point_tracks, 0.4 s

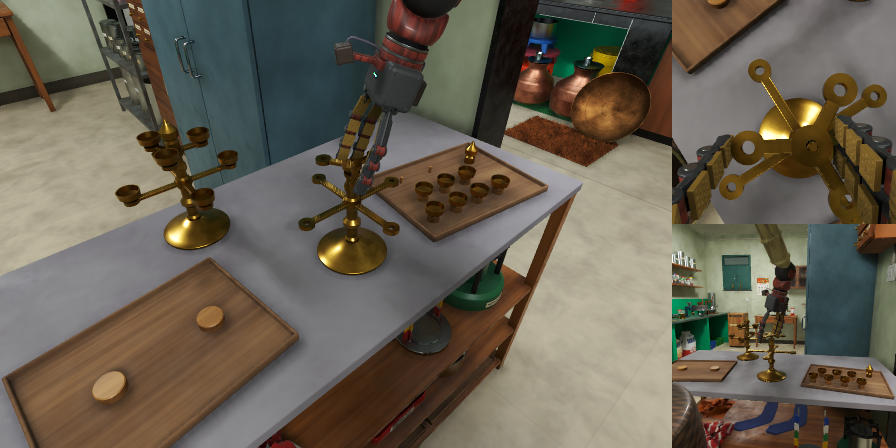R 33 -91 660, -32 77 56, -15 -62 77, 85. Camera 1348, -2 -78 -63
0: (383.1, 98.6, 0.593)
1: (361.6, 185.3, 0.619)
2: (349.2, 152.0, 0.700)

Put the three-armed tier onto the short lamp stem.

0: (382.5, 102.5, 0.596)
1: (360.6, 186.9, 0.626)
2: (349.3, 156.4, 0.699)
